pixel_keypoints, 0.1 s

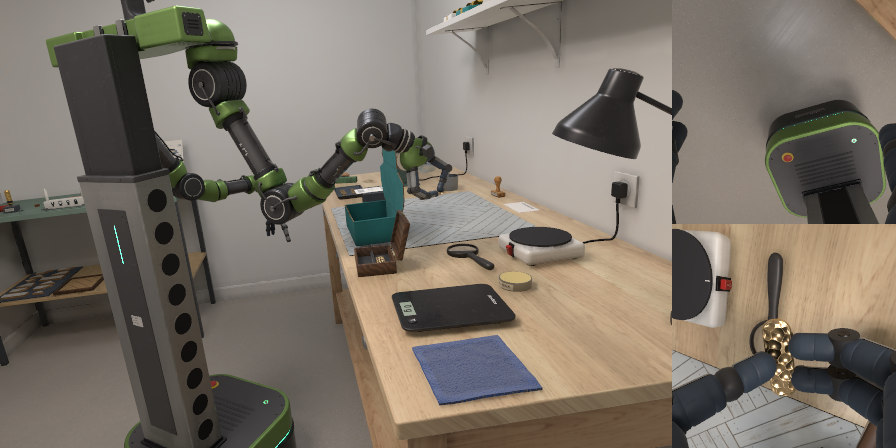R 255 -73 1161, 49 86 12, -83 50 -24, 8, tips 0 -13 130, 12 11 130, -12 11 130. L -241 48 1969, 11 95 29, 60 16 -78, 126, tips 0 75 145, 12 -74 147, -12 -74 147. Base. Camera 1323, -10 -96 -28

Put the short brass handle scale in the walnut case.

R578392501603452500597458501t500511493i500492496m500493497 L438475500452520500434511500 B533553462
